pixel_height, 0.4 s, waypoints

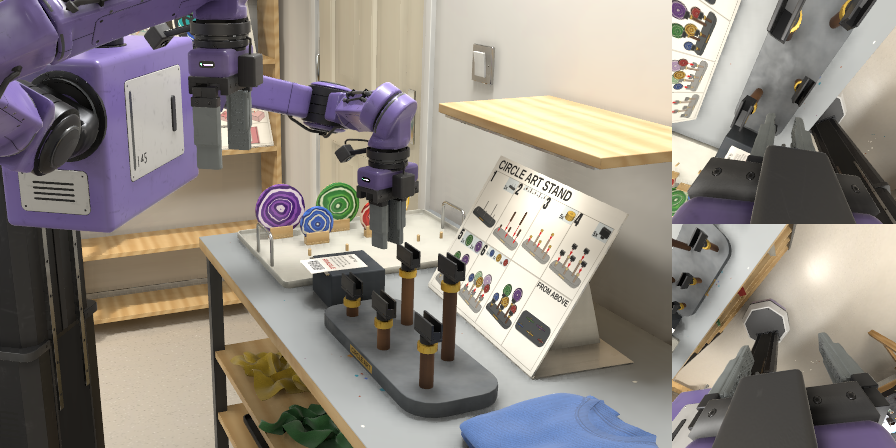R -134 236 1047, 0 100 0, -23 0 -97, 94. L 85 460 1377, 1 100 -1, -75 0 -66, 26. Base. Camera 665, 0 30 95, 100 0 0

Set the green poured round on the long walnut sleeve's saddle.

R224148429500500500500 L365218194501469502500 B500500500
